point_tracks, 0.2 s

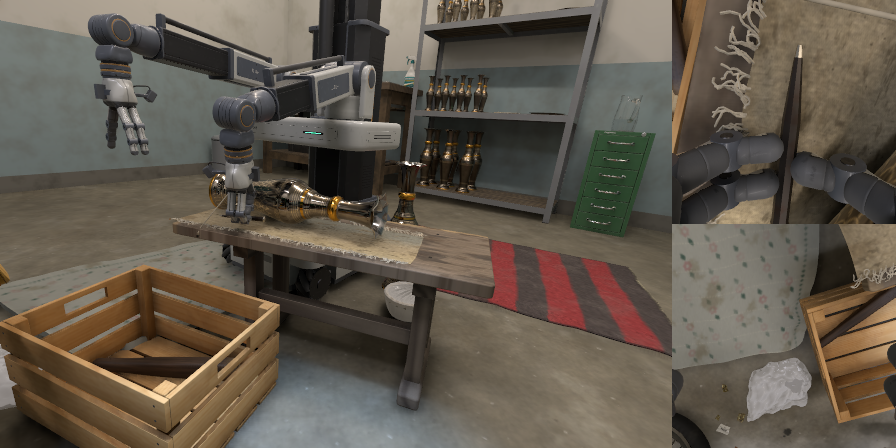R -504 -187 828, -6 96 29, 80 22 -57, 126, tips 0 -75 146, 12 74 147, -12 74 147. L -216 -12 829, -4 87 49, 12 -48 87, 5, tips 0 13 129, 12 -9 131, -12 -10 130. Camera 593, 6 -96 -29
0: (117.4, 90.6, 0.793)
1: (110.5, 141.7, 0.869)
2: (138.2, 147.3, 0.786)
3: (0.000, -0.075, 0.146)
4: (0.012, 0.074, 0.147)
5: (-0.012, 0.074, 0.147)
10: (239.5, 170.6, 0.771)
11: (246.1, 215.7, 0.840)
12: (242.6, 220.6, 0.819)
13: (0.000, 0.013, 0.129)
14: (0.012, -0.009, 0.131)
15: (-0.012, -0.010, 0.130)

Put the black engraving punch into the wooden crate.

0: (117.4, 90.7, 0.793)
1: (110.5, 141.7, 0.869)
2: (138.2, 147.4, 0.786)
10: (238.2, 158.8, 0.758)
11: (244.7, 206.1, 0.825)
12: (241.7, 209.8, 0.808)
13: (0.000, 0.010, 0.128)
14: (0.012, -0.007, 0.130)
15: (-0.012, -0.008, 0.129)
